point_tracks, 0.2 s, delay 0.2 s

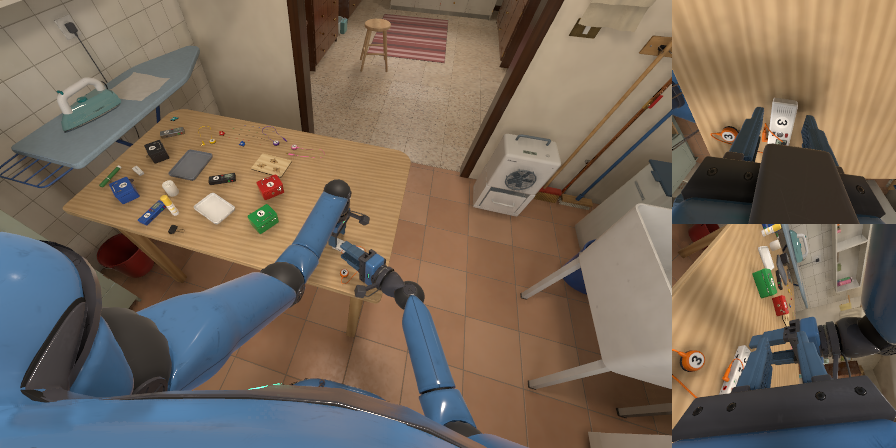R 31 81 832, -70 -46 54, -4 -73 -68, 34. L 3 44 960, 0 59 80, 48 -71 52, 52. Base. Camera 863, 0 -58 -81
0: (376.7, 272.5, 0.766)
1: (345.5, 256.0, 0.850)
2: (345.2, 244.0, 0.813)
10: (336.2, 214.4, 0.863)
11: (340.8, 228.4, 0.978)
12: (331.0, 243.6, 0.941)
base: (0.000, 0.000, 0.000)

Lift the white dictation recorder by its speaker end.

0: (376.6, 272.4, 0.767)
1: (345.5, 255.9, 0.850)
2: (345.1, 243.9, 0.814)
10: (337.7, 221.2, 0.886)
11: (341.8, 233.7, 1.002)
12: (332.7, 249.0, 0.964)
